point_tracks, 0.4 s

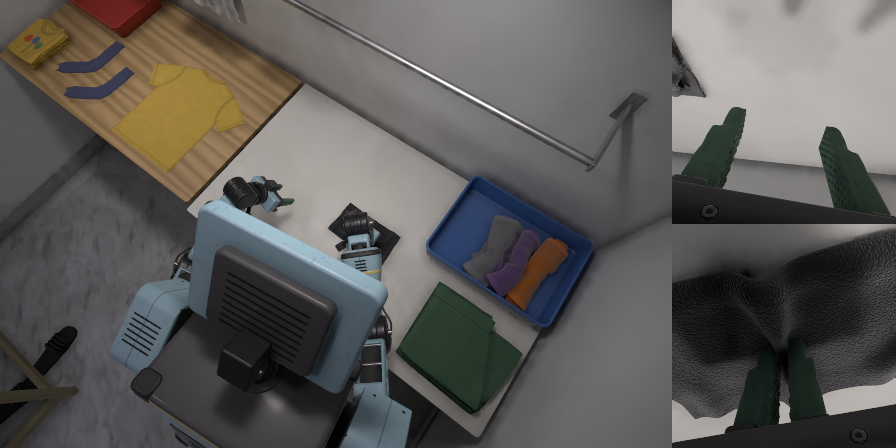R 102 32 1309, 19 14 97, -80 -55 24, 8. L -170 -97 1254, 48 -5 87, -62 -73 30, 56. Base. Camera 1267, -5 -35 -94
0: (360.1, 227.9, 1.193)
1: (368.1, 234.8, 1.306)
2: (361.3, 230.2, 1.313)
10: (259.3, 192.7, 1.150)
11: (276.6, 185.2, 1.266)
12: (290.1, 201.5, 1.243)
base: (0.000, 0.000, 0.000)

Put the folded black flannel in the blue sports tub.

0: (362.6, 222.4, 1.151)
1: (370.3, 229.8, 1.265)
2: (363.8, 225.4, 1.271)
10: (259.4, 192.7, 1.149)
11: (276.7, 185.2, 1.266)
12: (290.1, 201.5, 1.243)
